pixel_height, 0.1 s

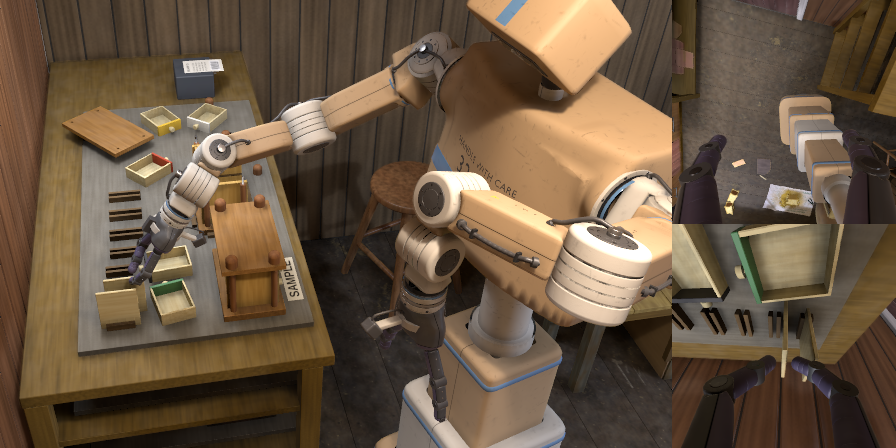R -351 1087 1230, -55 82 -14, 25 0 -97, 17, tips 0 -17 146, 0 16 147. L 148 883 799, 0 100 0, -47 0 88, 126, tips 0 75 146, 0 -74 147. Base. Camera 1205, 3 61 79, 100 -4 0

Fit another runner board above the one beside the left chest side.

R133276108500500500499t500500500i500500500 L411374322 B500500500
